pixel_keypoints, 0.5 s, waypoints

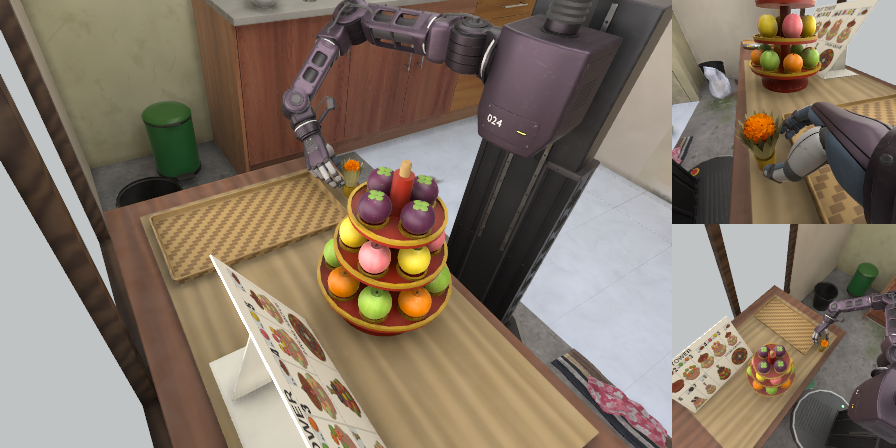R 10 -118 1011, 60 62 51, -7 67 -74, 46, tips 13 10 105, 20 68 106, 5 69 106, -8 34 55, -18 32 50. Base. Camera 659, 6 -74 -67

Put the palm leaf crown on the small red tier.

R482390518512431514511452520t500502500i500499500m500499500r500500500l500500500
